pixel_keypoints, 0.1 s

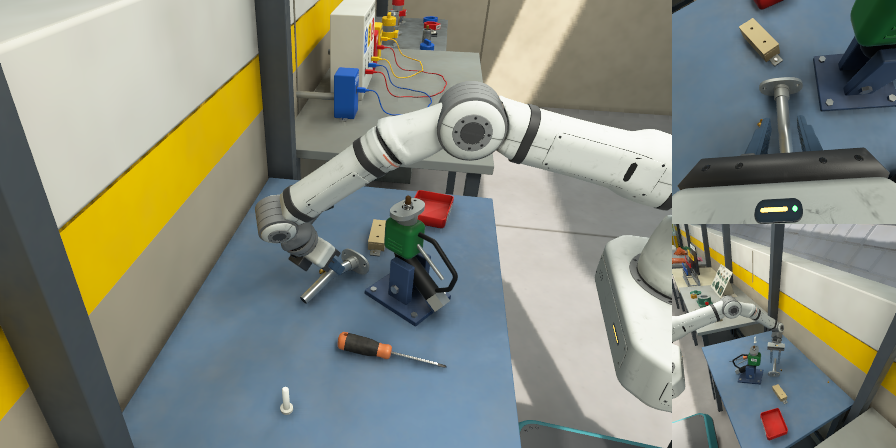R -11 85 1114, 43 42 80, 71 39 -58, 37. Base. Camera 744, 0 -84 -55

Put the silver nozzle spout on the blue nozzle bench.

R468527504486550503504568504
